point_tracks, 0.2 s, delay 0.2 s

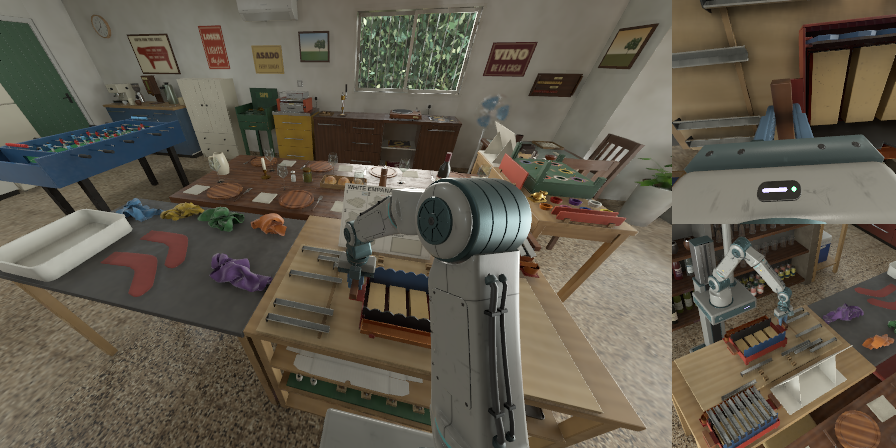R 64 201 746, 0 80 59, 97 14 -18, 23. Base. Camera 726, 0 -81 -59
0: (356.4, 257.8, 0.674)
1: (347.8, 282.3, 0.750)
2: (360.6, 284.6, 0.742)
base: (0.000, 0.000, 0.000)

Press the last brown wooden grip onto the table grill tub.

0: (355.8, 260.4, 0.675)
1: (349.6, 283.6, 0.753)
2: (358.5, 285.3, 0.748)
